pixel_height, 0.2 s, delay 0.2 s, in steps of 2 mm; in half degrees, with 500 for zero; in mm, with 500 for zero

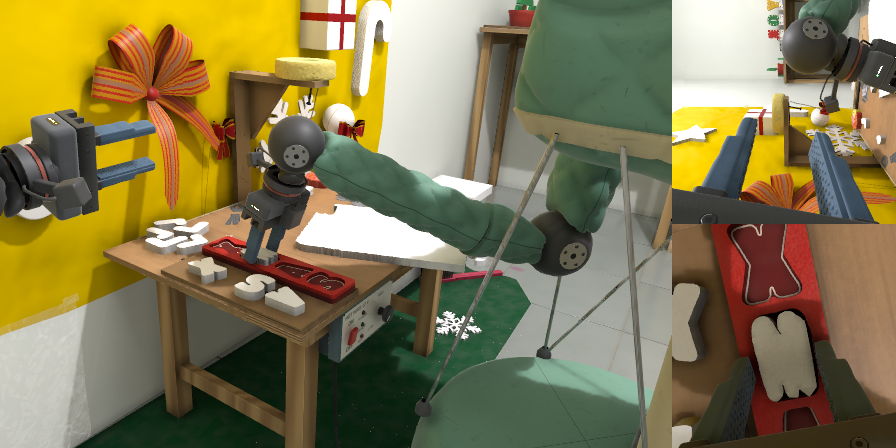R -110 387 853, -28 94 18, 56 1 83, 46. L -233 166 661, 63 -7 77, -15 97 21, 41. Camera 827, 2 36 93, 100 -5 0

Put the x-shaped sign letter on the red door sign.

R250236235505508506503 L142146330
